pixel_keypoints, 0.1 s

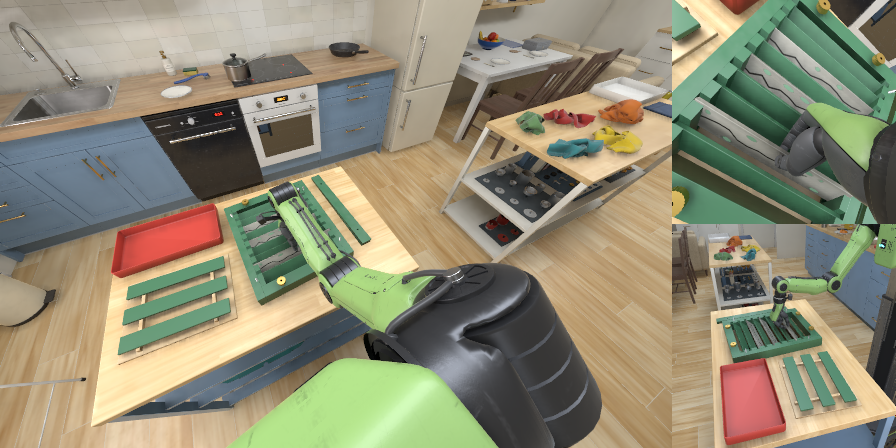R -145 79 778, 29 89 36, -42 -22 88, 0, tips 15 38 124, 16 56 125, 7 45 63, -10 42 56. Base. Head -35 52. Camera 704, 0 -62 -79

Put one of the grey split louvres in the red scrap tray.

R444482498457531498456528498t501509497i502490496m500500500r500500500 B500500500 E500500
